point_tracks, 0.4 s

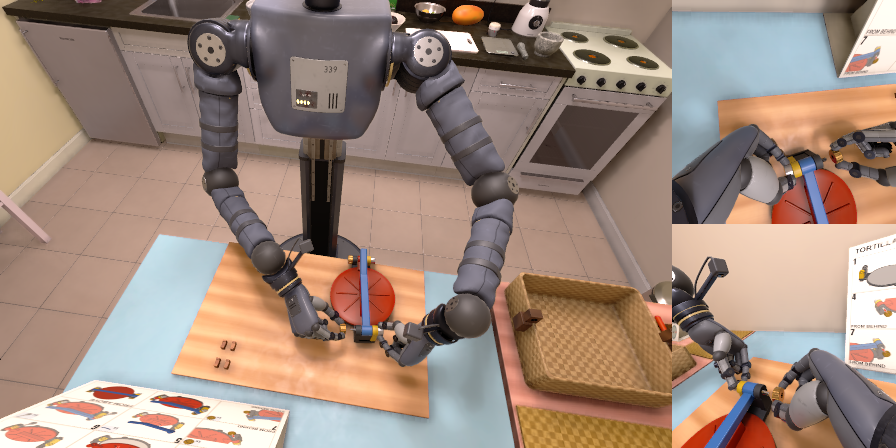R 8 232 713, 74 48 47, 2 68 -73, 8, tips 14 30 124, 15 61 125, 7 45 62, -10 43 56, -22 42 51. L 103 242 712, -53 -9 84, 4 -100 -9, 5, tips 15 -32 124, 16 -60 125, 7 -45 63, -10 -43 56, -22 -42 51. Camera 770, 5 -63 -77
0: (295.4, 308.1, 0.657)
1: (338.3, 321.8, 0.723)
2: (338.6, 333.5, 0.703)
3: (0.014, 0.030, 0.124)
4: (0.015, 0.061, 0.125)
5: (0.007, 0.045, 0.062)
6: (-0.010, 0.043, 0.056)
7: (-0.022, 0.042, 0.051)
10: (422.8, 356.2, 0.611)
11: (381.8, 326.6, 0.711)
12: (381.2, 337.6, 0.713)
13: (0.015, -0.032, 0.124)
14: (0.016, -0.060, 0.125)
15: (0.007, -0.045, 0.063)
16: (-0.010, -0.043, 0.056)
17: (-0.022, -0.042, 0.051)

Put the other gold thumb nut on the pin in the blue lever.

0: (296.7, 308.3, 0.660)
1: (340.7, 322.9, 0.721)
2: (340.9, 331.2, 0.707)
3: (0.015, 0.042, 0.121)
4: (0.017, 0.050, 0.122)
6: (-0.011, 0.042, 0.056)
7: (-0.021, 0.041, 0.052)
10: (421.5, 355.2, 0.614)
11: (381.0, 326.5, 0.714)
12: (380.5, 335.1, 0.716)
13: (0.020, -0.072, 0.104)
14: (0.025, -0.021, 0.101)
17: (-0.021, -0.041, 0.051)
